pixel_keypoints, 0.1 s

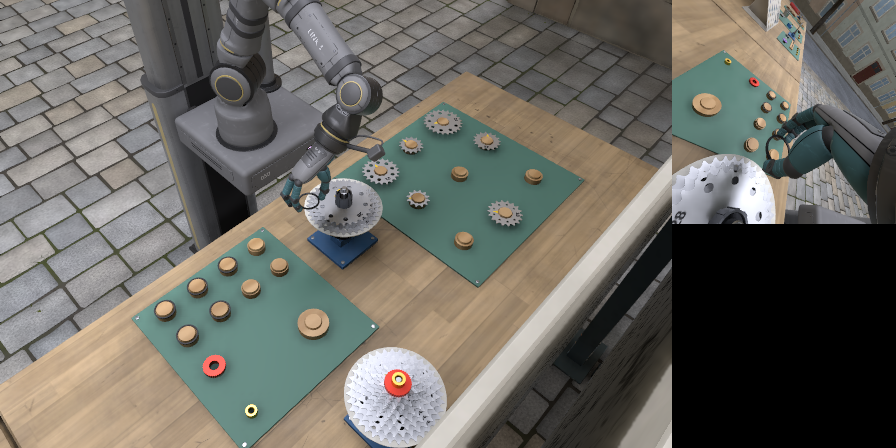R -49 -44 967, -1 65 76, -87 37 -34, 37, tips 12 14 105, 18 63 106, 3 64 106. Base. Camera 892, 1 -64 -77

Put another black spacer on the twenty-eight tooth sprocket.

R500362516511429513487444516t500501500i500499500m500499500 B500500500
